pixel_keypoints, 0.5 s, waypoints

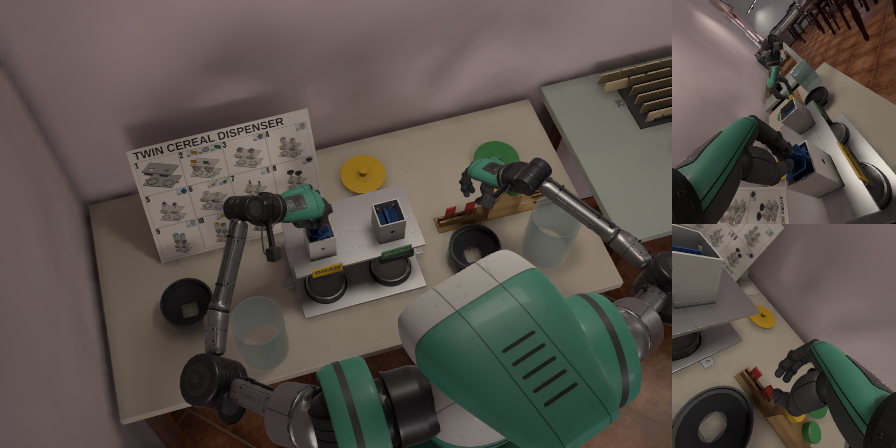R 318 -66 1826, -4 49 87, -62 -70 36, 15, tips 15 32 124, 24 61 125, 7 62 125, -10 40 66, -21 39 59. L -41 -2 1690, 18 29 94, -91 40 5, 0, tips 16 -41 124, 25 -52 126, 6 -53 125, -10 -43 56, -22 -42 51. Base. Camera 2464, -2 -50 -86

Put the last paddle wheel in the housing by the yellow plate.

R647413500t500500500i500499500m500500500r500500500l500500500 L469484504475507505484501505t504478491i496510496m499510494r500500500l500500500 B500500500
